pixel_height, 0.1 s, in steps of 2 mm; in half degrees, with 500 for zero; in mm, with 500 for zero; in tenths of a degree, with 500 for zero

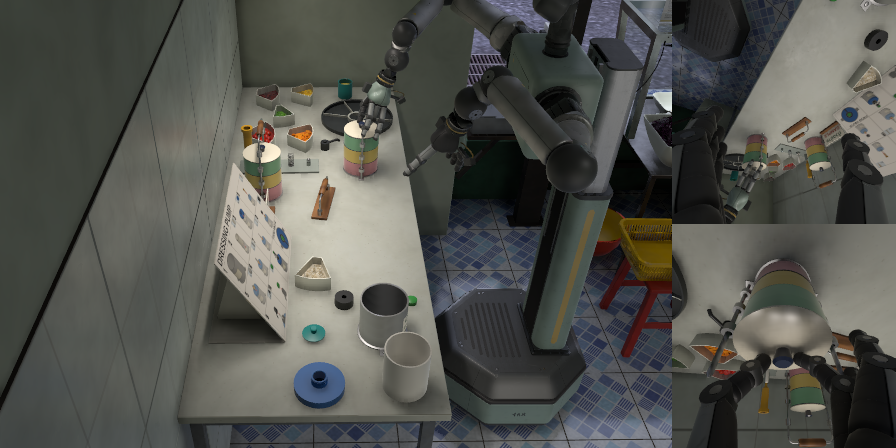R 96 1108 1959, -42 90 -10, 27 2 -96, 25, tips 0 -24 147, 23 78 146, 0 18 148, -23 77 145. L 256 968 1488, -27 92 28, -86 -10 -51, 126, tips 0 76 145, 23 -74 147, 0 -74 146, -23 -74 147. Base. Camera 2086, 0 62 79, 100 -1 0

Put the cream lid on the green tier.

R362122487500500499590t500453500i500497502m500546502r500497502 L431165559500500500500t500500500i500500500m500500500r500500500 B500500500
